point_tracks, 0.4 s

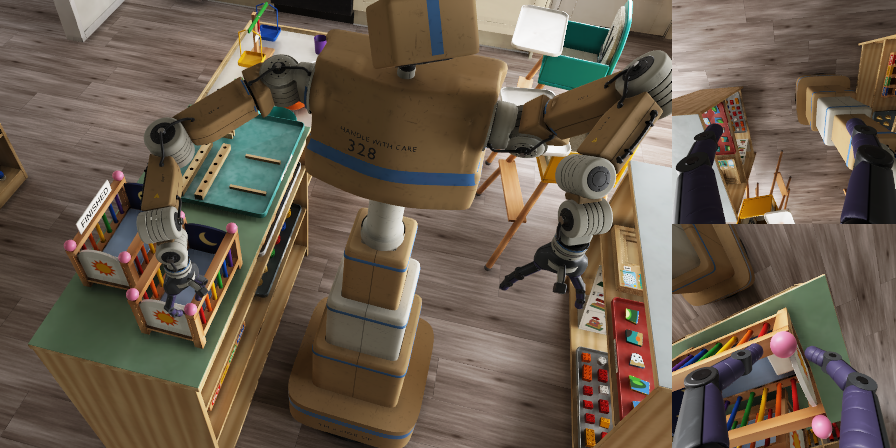R -367 200 1440, -4 65 76, -64 57 -52, 44, tips 0 -30 146, 0 30 146. L 415 141 1161, -4 65 76, -96 -23 15, 126, tips 0 75 146, 0 -74 147. Base. Camera 1439, 4 -65 -76
0: (179.7, 275.1, 1.348)
1: (197.5, 295.1, 1.456)
2: (177.7, 311.3, 1.423)
3: (0.000, -0.030, 0.146)
4: (0.000, 0.030, 0.146)
10: (561.1, 256.9, 1.070)
11: (504.7, 283.9, 1.172)
12: (578.5, 302.1, 1.150)
13: (0.000, 0.075, 0.146)
14: (0.000, -0.074, 0.147)
base: (0.000, 0.000, 0.000)

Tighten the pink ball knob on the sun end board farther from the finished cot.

0: (183.6, 254.5, 1.322)
1: (198.4, 272.8, 1.436)
2: (184.3, 296.7, 1.389)
3: (0.000, -0.036, 0.146)
4: (0.000, 0.036, 0.146)
10: (561.2, 256.8, 1.070)
11: (504.9, 283.9, 1.172)
12: (578.6, 302.1, 1.150)
